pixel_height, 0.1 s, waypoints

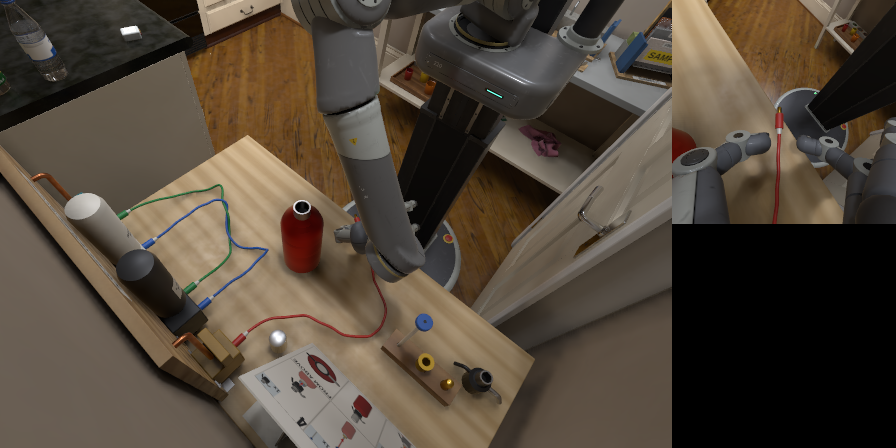R 133 738 469, -5 75 66, 97 -13 21, 30, tips 0 -28 158, 30 125 157, 0 25 160, -30 123 159. Camera 792, 7 84 54, 100 -8 0

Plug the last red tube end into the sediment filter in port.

R364225054500500500501t500500500i500500500m500500500r500502498
